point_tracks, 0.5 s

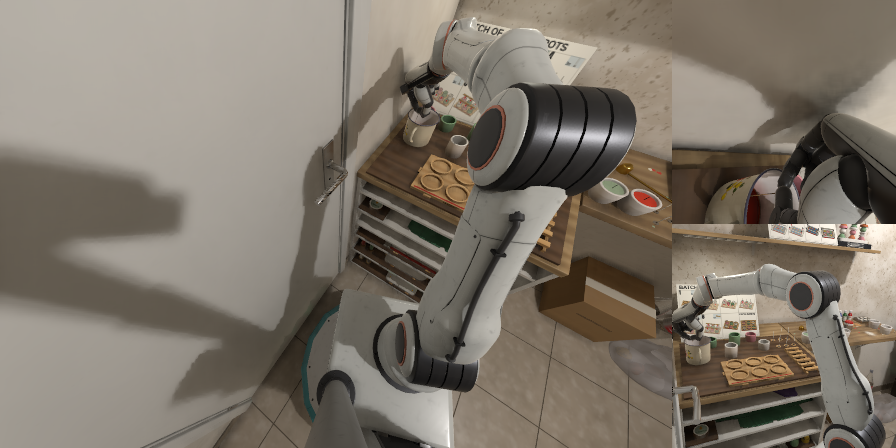R 290 -391 781, 33 40 85, -26 -83 49, 0, tips 24 56 155, 27 74 157, 9 62 95, -14 59 85, -30 57 77. Camera 578, 0 -51 -86
0: (417.7, 77.9, 0.679)
1: (419.6, 112.5, 0.776)
2: (417.0, 109.1, 0.786)
3: (0.024, 0.056, 0.155)
4: (0.027, 0.074, 0.157)
5: (0.009, 0.062, 0.095)
6: (-0.014, 0.059, 0.085)
7: (-0.030, 0.057, 0.077)

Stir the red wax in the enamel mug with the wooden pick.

0: (434.0, 68.4, 0.645)
1: (429.9, 107.4, 0.745)
2: (427.1, 103.9, 0.755)
3: (0.024, 0.060, 0.153)
4: (0.027, 0.070, 0.155)
5: (0.009, 0.062, 0.096)
6: (-0.015, 0.059, 0.085)
7: (-0.030, 0.057, 0.076)
